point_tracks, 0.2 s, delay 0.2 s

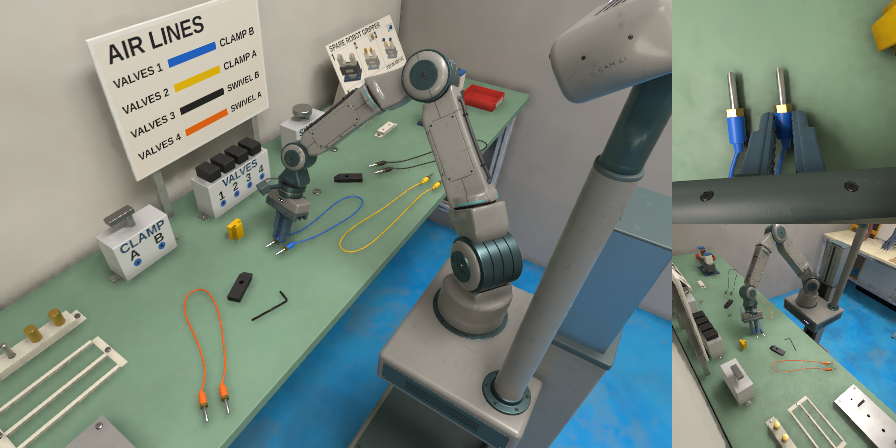R -146 30 1165, -26 87 42, -71 -47 53, 13. Base. Camera 810, 0 -75 -66
0: (289.0, 193.3, 1.114)
1: (283.1, 237.7, 1.156)
2: (274.9, 231.6, 1.174)
base: (0.000, 0.000, 0.000)

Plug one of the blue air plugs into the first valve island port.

0: (288.8, 187.9, 1.108)
1: (281.2, 231.5, 1.153)
2: (276.2, 227.8, 1.164)
